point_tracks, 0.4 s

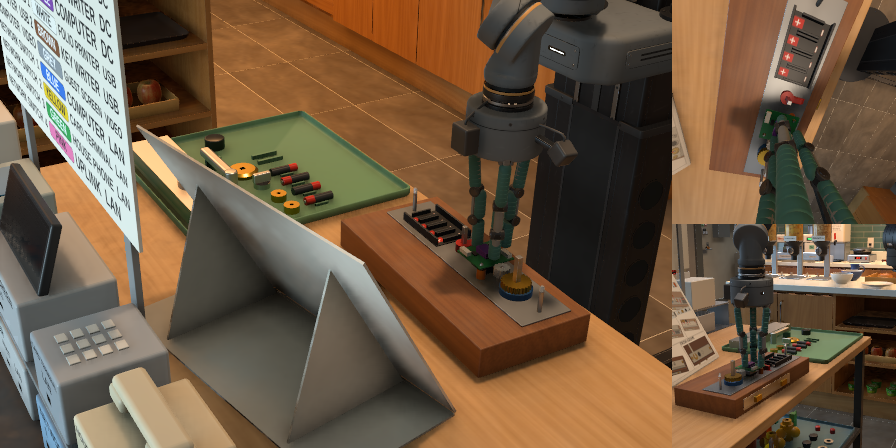R 211 23 1314, -1 88 48, 4 -48 88, 28. Camera 1567, 1 -87 -49
0: (500.4, 158.8, 1.256)
1: (493.8, 248.8, 1.293)
2: (490.1, 231.1, 1.335)

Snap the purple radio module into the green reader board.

0: (500.3, 162.2, 1.259)
1: (493.1, 249.8, 1.300)
2: (490.3, 236.2, 1.333)
